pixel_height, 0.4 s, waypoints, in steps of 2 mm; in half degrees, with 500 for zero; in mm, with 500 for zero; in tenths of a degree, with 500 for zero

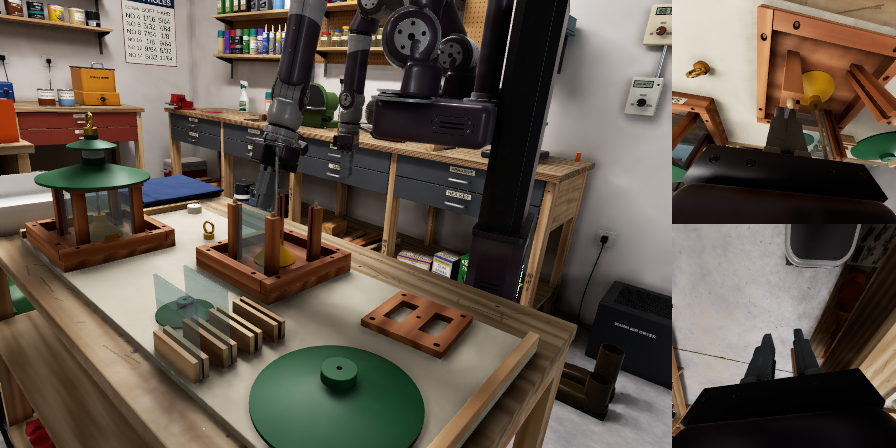R 50 264 1357, 0 100 0, -26 0 -97, 28. L -134 239 853, -20 95 -22, 75 0 -66, 3. Base. Camera 1175, 2 31 95, 100 -7 0

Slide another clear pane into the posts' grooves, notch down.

R345171456 L263202468500500500497 B500500500
